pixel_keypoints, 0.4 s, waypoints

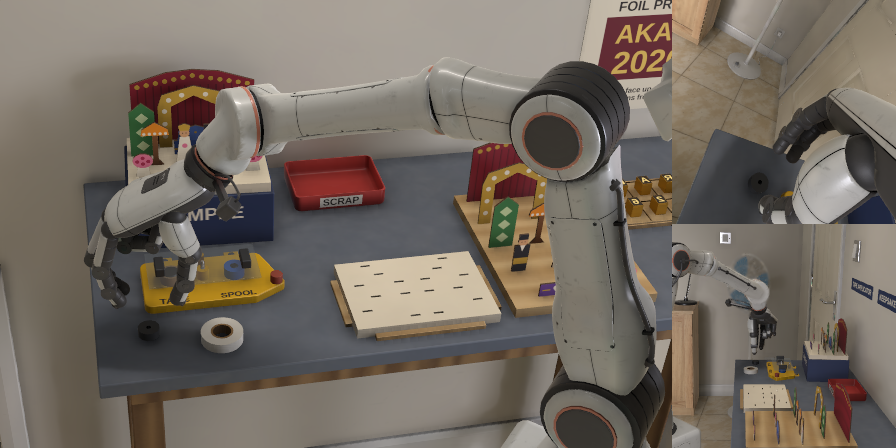R -251 90 1498, -5 82 57, -100 -6 0, 55, tips 21 28 177, 34 105 178, 9 105 178, -14 57 94, -30 55 84. Camera 1025, 4 -82 -58

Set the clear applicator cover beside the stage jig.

R342436533391542537298547526t500471500i499528500m500528500r500500500l500500500
